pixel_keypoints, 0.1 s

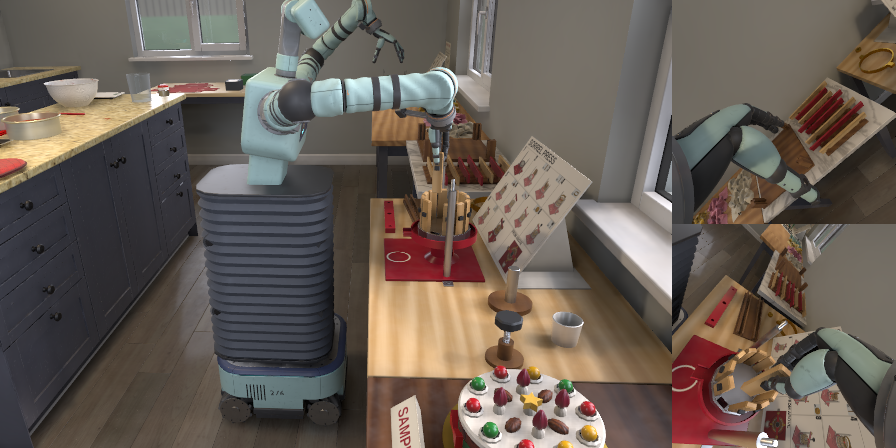R 241 -155 1248, 2 92 39, 43 -36 83, 5, tips 12 29 105, 17 46 106, 4 47 105. L 192 -607 1960, 2 92 39, -100 -1 7, 81, tips 13 10 103, 18 -89 104, 3 -90 105. Base. Camera 629, -2 -92 -39

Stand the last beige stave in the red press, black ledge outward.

R603346501599423504602420498t502514495i499490496m499495498 L551204500 B500500500
